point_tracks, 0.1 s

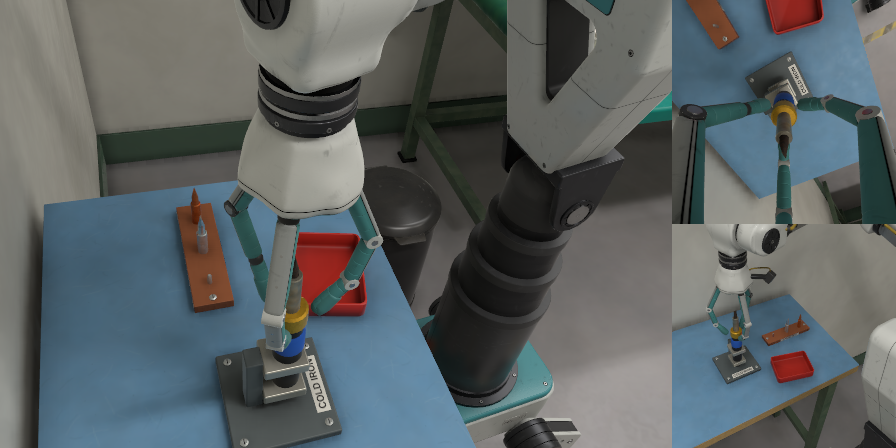R -38 72 513, -10 70 71, 75 52 -41, 37, tips 0 -25 199, 22 12 199, -22 12 200. Camera 565, 10 -70 -71
0: (298.0, 206.5, 0.428)
1: (265.7, 289.4, 0.524)
2: (314.5, 328.5, 0.501)
3: (0.000, -0.025, 0.199)
4: (0.022, 0.012, 0.199)
5: (-0.022, 0.012, 0.200)

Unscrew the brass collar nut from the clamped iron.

0: (299.2, 206.7, 0.428)
1: (285.1, 282.3, 0.532)
2: (296.3, 336.7, 0.494)
4: (0.021, 0.012, 0.199)
